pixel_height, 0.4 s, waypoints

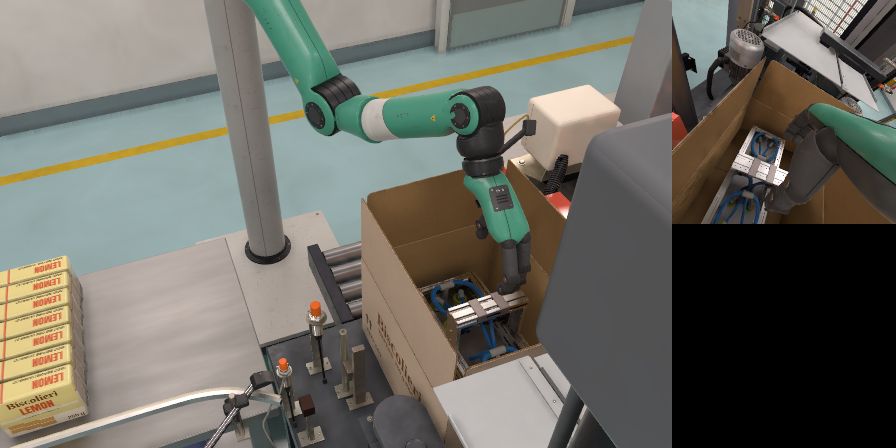R 250 800 767, -1 99 13, 25 13 -96, 100, tips 21 -2 153, 30 118 155, 6 118 154. Camera 1043, -3 68 73, 100 4 0

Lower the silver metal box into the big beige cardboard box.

R501216336495500500500t500500500m500500500
